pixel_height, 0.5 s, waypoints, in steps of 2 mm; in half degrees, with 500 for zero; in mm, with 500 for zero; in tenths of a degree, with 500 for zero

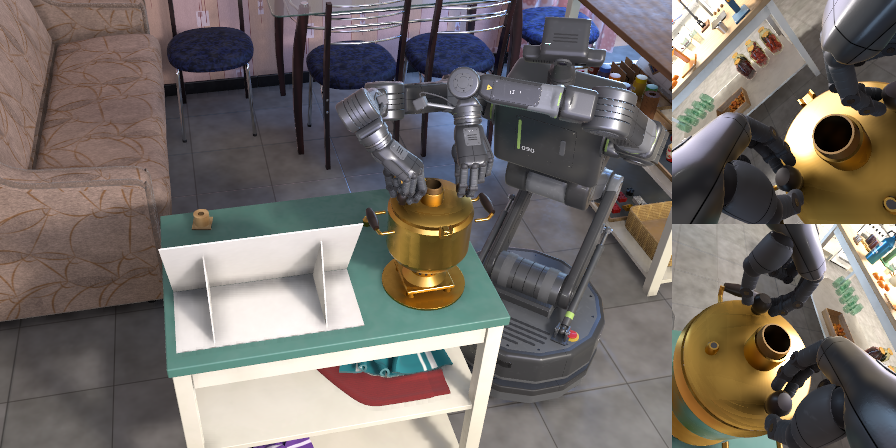R 149 982 1306, -1 100 1, 93 1 -37, 23, tips 15 27 124, 24 65 125, 7 65 125, -10 40 66, -21 39 60. L 280 983 1336, 0 100 0, -14 0 99, 23, tips 15 -28 124, 23 -66 125, 6 -66 125, -10 -40 66, -21 -39 60. Base. Camera 1975, 0 63 77, 100 0 0

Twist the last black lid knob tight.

R402193497500616501481t502519495i498490498m499491497r500500496l501501496 L461186496501616500481t502480494i499510498m500509497r500500495l501500496 B500500500
